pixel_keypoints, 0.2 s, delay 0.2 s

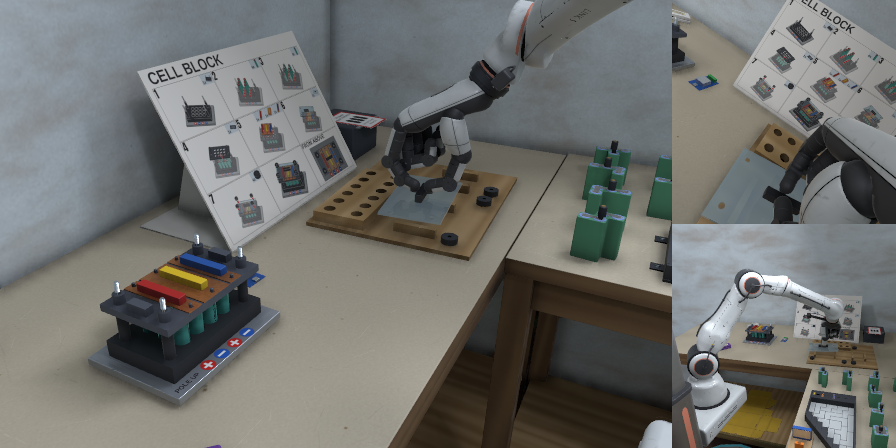R 140 -51 1029, -5 94 35, -92 -18 36, 0, tips 24 52 155, 26 80 157, 9 63 90, -14 59 81, -31 59 73. Base. Camera 469, 0 -90 -44

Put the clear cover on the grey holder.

R557332430556451432544447433t501508497i501493497m500501500r499503498l500500499
